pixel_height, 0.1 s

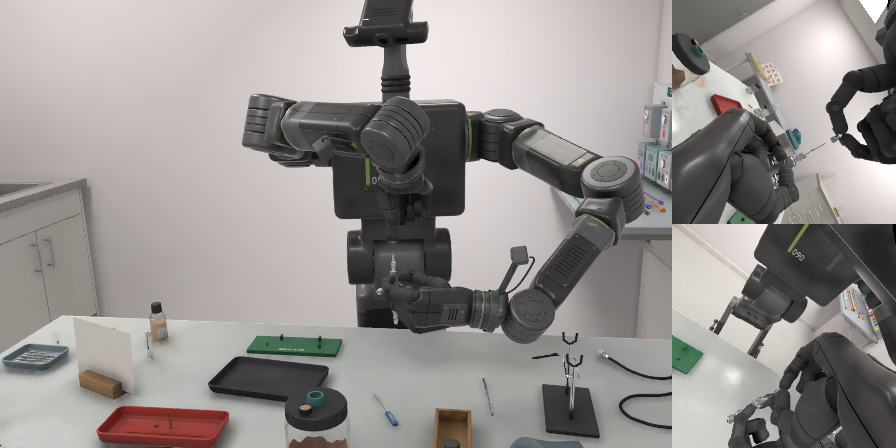R 83 263 933, 1 99 11, 21 -11 97, 0, tips 18 37 106, 19 52 108, 7 44 70, -10 41 63, -22 39 57. L 70 325 939, -70 -21 68, 70 -2 72, 0, tips 18 -36 106, 19 -55 108, 7 -45 62, -11 -43 55, -23 -42 51. Base. Camera 502, -1 24 97, 100 4 0

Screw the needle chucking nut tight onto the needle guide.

R393240239500500500501t500502499i500498499m500500500r500500500l500500500 L387276177500500500500t502481489i505520482m500500499r500500500l501500499
